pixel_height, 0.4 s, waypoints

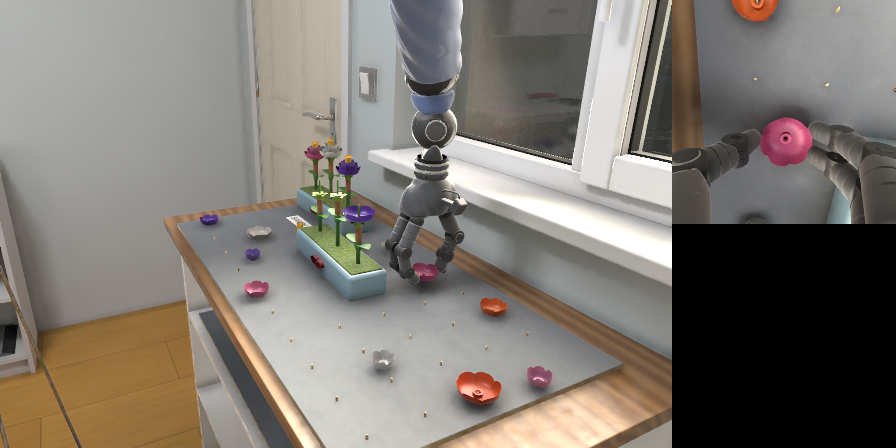R 168 423 905, 0 100 1, -88 1 -47, 50, tips 0 -37 176, 15 36 178, -15 36 178. Base. Camera 469, 0 35 94, 100 0 0

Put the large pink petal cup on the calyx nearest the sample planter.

R423222132499495500485t500506499i500494499m500494499 B500500500
